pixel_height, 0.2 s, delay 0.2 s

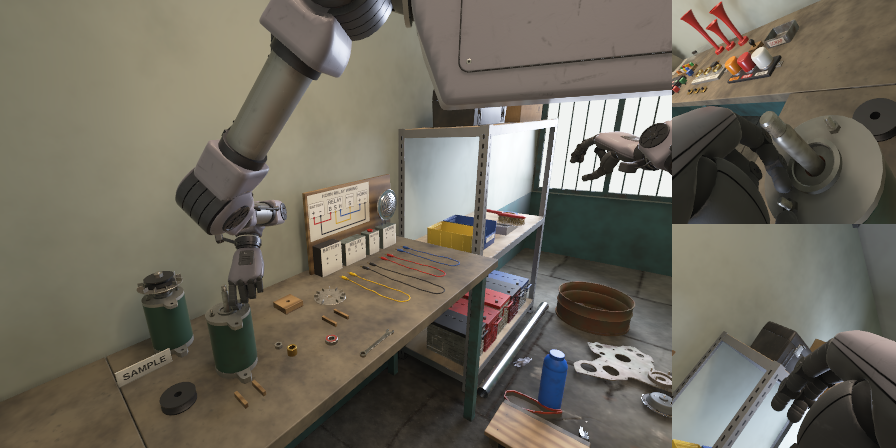R 592 128 793, -7 65 76, -6 -76 64, 36, tips 15 22 124, 23 73 126, 5 73 125, -11 40 66, -27 38 59. L -247 403 701, 0 100 0, -5 0 100, 6, tips 16 -32 109, 22 -61 110, 5 -45 63, -12 -42 56, -27 -39 51. Base. Camera 556, -2 29 96, 100 6 0

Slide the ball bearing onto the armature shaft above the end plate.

R582167428500500500501t500500500i500500500r500500499l500500500 L244294180500500500501t500501500i500499501m500502506r500501506l500501505 B500500500
